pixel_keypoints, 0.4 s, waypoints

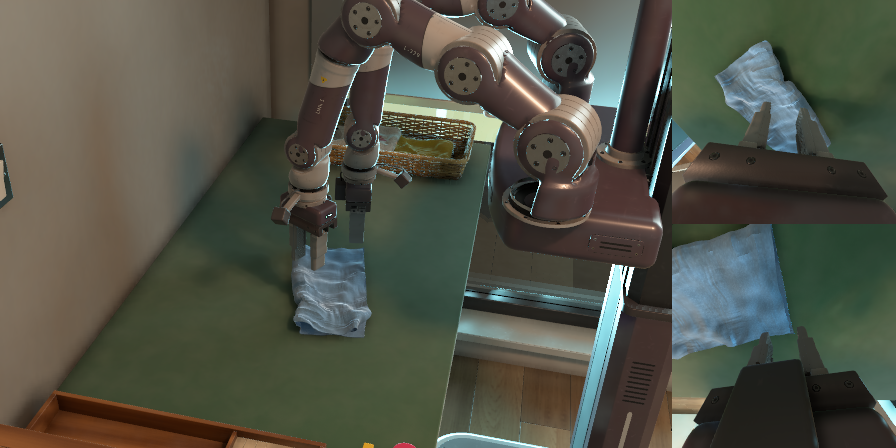R 41 14 1700, -3 85 52, 2 -52 85, 37. L -51 60 1520, -2 85 53, -75 -36 55, 37. Base. Camera 1744, 2 -85 -53

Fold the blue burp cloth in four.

R522441507519530505519509506 L466453518461526521472549513 B500500500
